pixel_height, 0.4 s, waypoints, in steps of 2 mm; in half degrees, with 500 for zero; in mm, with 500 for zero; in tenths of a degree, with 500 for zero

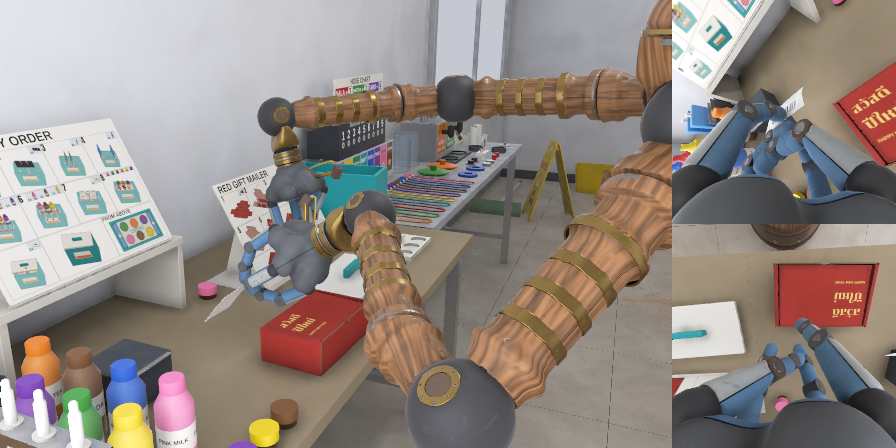R -55 432 1288, 24 96 -13, -93 20 -31, 0, tips 0 29 159, 32 5 190, -1 37 190, -32 3 189. L -157 426 1050, -75 55 37, 44 0 90, 0, tips 0 -34 114, 9 0 174, 0 8 139, -6 0 172. Base. Camera 1377, 0 29 96, 100 0 0

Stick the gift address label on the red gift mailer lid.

R309244473t500501499i500500500m500498500r500500501 L290269476500501499500t500501505i490500494m500507489r509501495 B500500500
